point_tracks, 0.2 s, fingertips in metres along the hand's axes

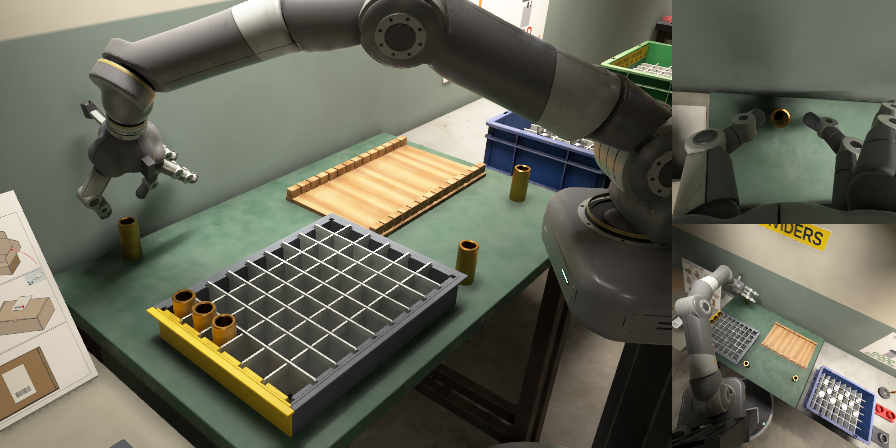R -366 -45 1108, -28 59 76, 67 -45 59, 52, tips 0 -38 175, 30 123 159, 0 37 178, -30 122 159. Base. Camera 1501, 2 -86 -51
0: (124.8, 150.3, 1.017)
1: (104.4, 206.3, 1.087)
2: (140.4, 188.4, 1.130)
3 thumb: (0.000, -0.038, 0.175)
4 index: (0.030, 0.123, 0.159)
5 middle: (0.000, 0.037, 0.178)
6 ring: (-0.030, 0.122, 0.159)
base: (0.000, 0.000, 0.000)

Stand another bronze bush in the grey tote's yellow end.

0: (127.1, 160.6, 1.025)
1: (108.8, 214.5, 1.097)
2: (140.5, 198.4, 1.135)
3 thumb: (0.000, -0.034, 0.175)
4 index: (0.030, 0.126, 0.156)
5 middle: (0.000, 0.032, 0.178)
6 ring: (-0.030, 0.126, 0.156)
